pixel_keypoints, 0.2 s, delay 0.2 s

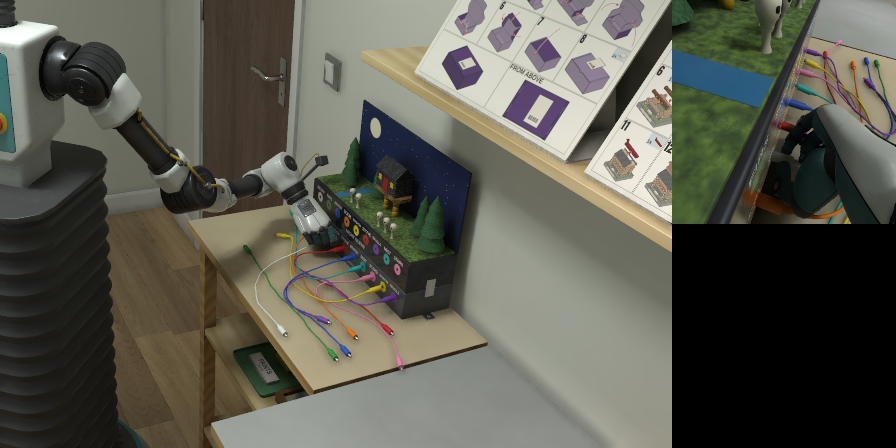R -14 48 2111, 33 73 60, 42 46 -78, 1, tips 16 35 106, 19 58 109, 7 45 63, -10 43 56, -22 42 51. Base. Camera 1067, 8 -88 -47

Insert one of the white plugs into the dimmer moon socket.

R477474500491523502496531498t500493501i499508499m500499507r500498506l500498504
